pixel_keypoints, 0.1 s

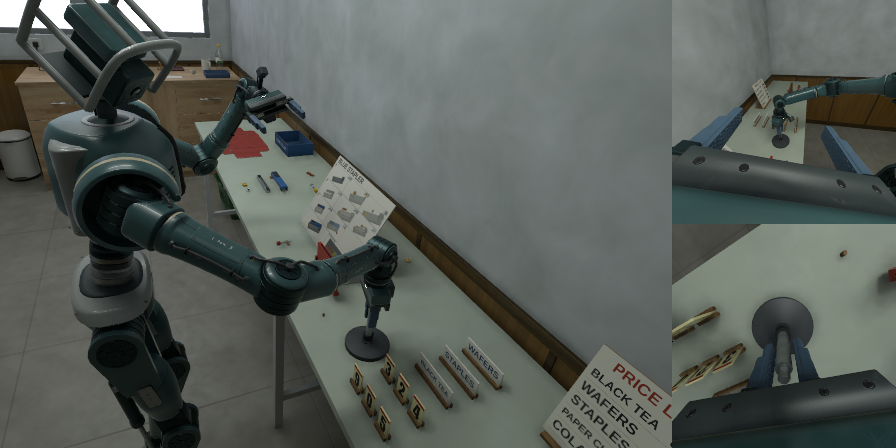R 89 241 1093, -7 85 51, -17 -52 84, 26. L -145 -280 1161, 55 59 -58, -83 42 -36, 110. Base. Camera 1658, 7 -86 -50

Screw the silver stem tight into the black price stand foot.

R539584500536648500531629500 L426317500 B500500500
